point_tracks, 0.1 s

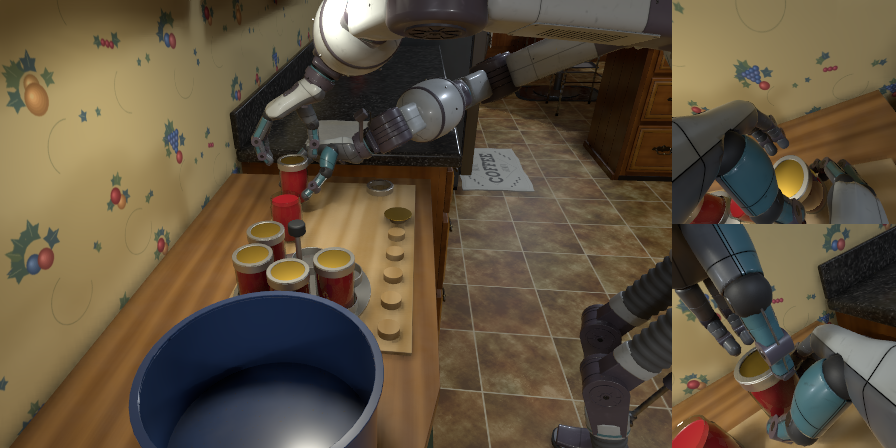R -91 -86 1130, -58 80 -15, -66 -35 67, 58, tips 21 19 153, 30 98 155, 6 98 154. L -103 -161 1085, 4 86 51, 99 -11 12, 79, tips 22 -8 153, 34 -107 155, 9 -107 155. Base. Camera 551, -4 -87 -50
0: (326.0, 146.3, 1.148)
1: (306.6, 191.2, 1.104)
2: (286.5, 181.3, 1.156)
3: (0.021, 0.019, 0.153)
4: (0.030, 0.098, 0.155)
5: (0.006, 0.098, 0.154)
10: (284.4, 98.8, 1.024)
11: (310.9, 149.6, 1.091)
12: (267.2, 153.7, 1.079)
13: (0.022, -0.008, 0.153)
14: (0.034, -0.107, 0.155)
15: (0.009, -0.107, 0.155)
base: (0.000, 0.000, 0.000)

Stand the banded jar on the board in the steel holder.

0: (326.1, 145.5, 1.148)
1: (304.7, 189.4, 1.109)
2: (288.4, 181.4, 1.151)
3: (0.025, 0.051, 0.147)
4: (0.030, 0.078, 0.152)
5: (0.006, 0.085, 0.152)
10: (284.6, 98.4, 1.026)
11: (307.4, 146.3, 1.110)
12: (270.8, 157.3, 1.058)
13: (0.021, -0.008, 0.153)
15: (0.009, -0.108, 0.155)
